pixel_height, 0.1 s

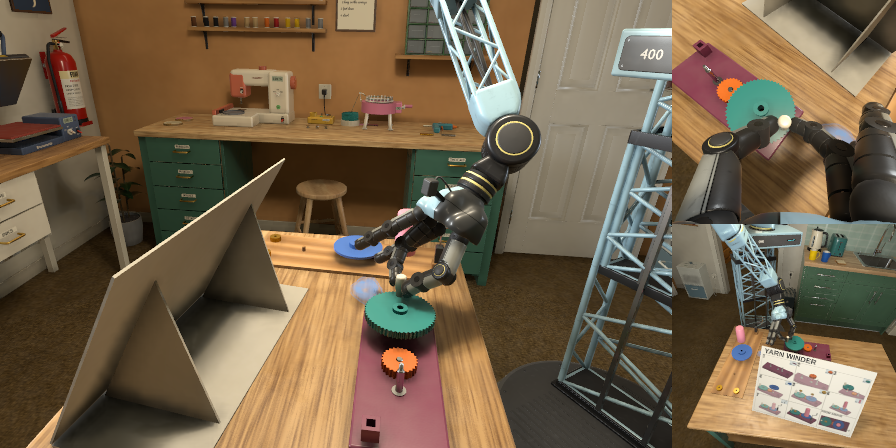R 121 368 608, -59 75 -28, -46 -3 89, 10, tips 0 -18 175, 30 108 170, 0 16 178, -30 108 170. Camera 463, 1 40 91, 100 -2 0

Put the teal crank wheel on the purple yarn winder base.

R404282089500500500490t500521490i500500500m500459475r500500500
